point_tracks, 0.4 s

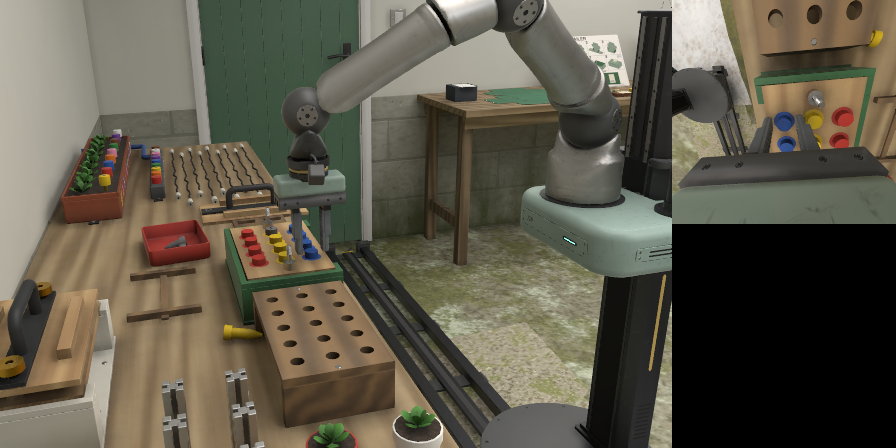R -41 35 1078, 3 94 33, -96 11 -24, 33. Camera 486, -3 -94 -33
0: (307.8, 174.6, 1.038)
1: (325.9, 241.7, 1.085)
2: (295.5, 245.4, 1.072)

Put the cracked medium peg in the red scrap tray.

0: (294.9, 151.5, 1.059)
1: (312.0, 217.3, 1.111)
2: (284.1, 222.6, 1.088)
